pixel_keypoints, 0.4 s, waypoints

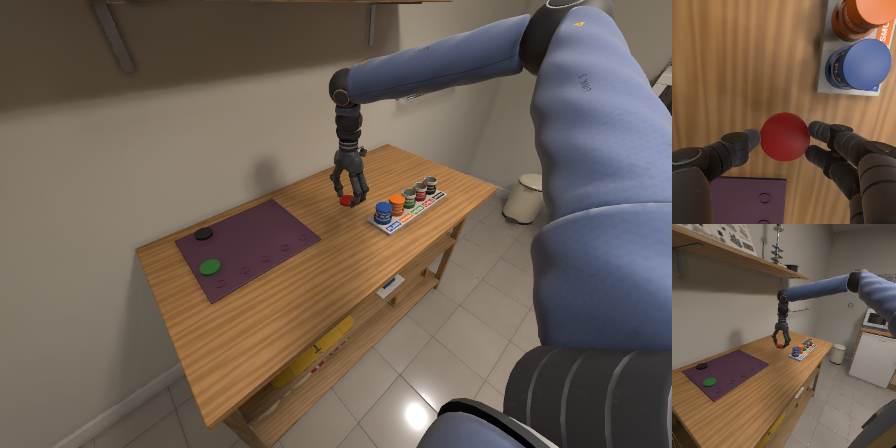R 41 -97 914, 2 77 63, 67 47 -58, 52, tips 0 -38 177, 15 36 178, -15 36 178. Base. Head -24 40. Camera 627, 0 -76 -64

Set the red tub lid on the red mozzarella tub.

R550394543541436534553444545t500503499i500497500m500497500 B500500500
